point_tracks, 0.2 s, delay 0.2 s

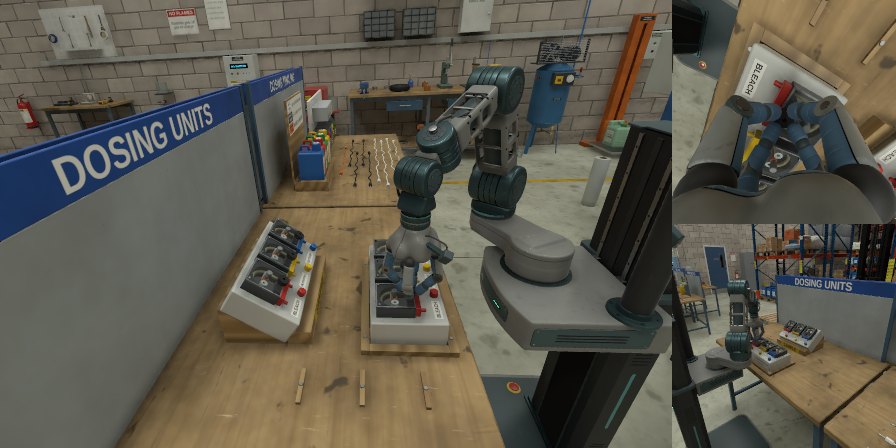R 168 141 755, 5 89 46, -94 -12 33, 18, tips 0 -18 156, 19 0 157, 0 19 157, -18 0 156. Base. Camera 612, -5 -88 -46
0: (412.9, 239.7, 0.700)
1: (418.4, 287.4, 0.749)
2: (401.3, 284.4, 0.761)
3: (0.000, -0.018, 0.156)
4: (0.019, 0.000, 0.157)
5: (0.000, 0.019, 0.157)
6: (-0.018, 0.000, 0.156)
base: (0.000, 0.000, 0.000)

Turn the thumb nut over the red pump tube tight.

0: (412.8, 240.6, 0.699)
1: (412.3, 289.7, 0.745)
2: (407.1, 283.6, 0.765)
3: (0.000, -0.003, 0.148)
4: (-0.008, 0.000, 0.141)
5: (0.000, -0.006, 0.142)
6: (0.005, 0.000, 0.143)
